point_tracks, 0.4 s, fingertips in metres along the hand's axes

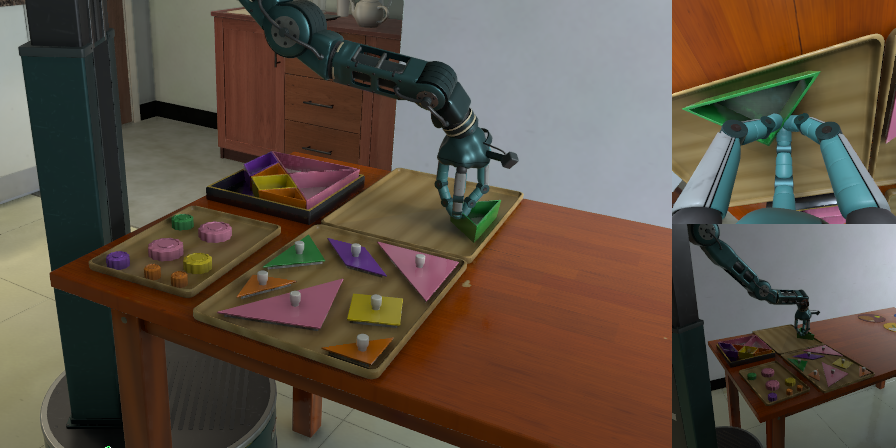R 223 -25 1292, -4 91 40, -96 8 -28, 0, tips 0 -11 152, 6 3 151, -6 3 152. Base. Camera 530, 4 -91 -40
0: (463.9, 146.6, 1.243)
1: (461.7, 208.8, 1.294)
2: (451.8, 209.7, 1.289)
3 thumb: (0.000, -0.011, 0.152)
4 index: (0.006, 0.003, 0.151)
5 middle: (-0.006, 0.003, 0.152)
base: (0.000, 0.000, 0.000)

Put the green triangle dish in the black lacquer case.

0: (464.5, 142.0, 1.240)
1: (467.2, 204.2, 1.294)
2: (447.3, 205.9, 1.283)
3 thumb: (0.000, 0.012, 0.138)
4 index: (-0.019, -0.011, 0.131)
5 middle: (0.019, -0.011, 0.130)
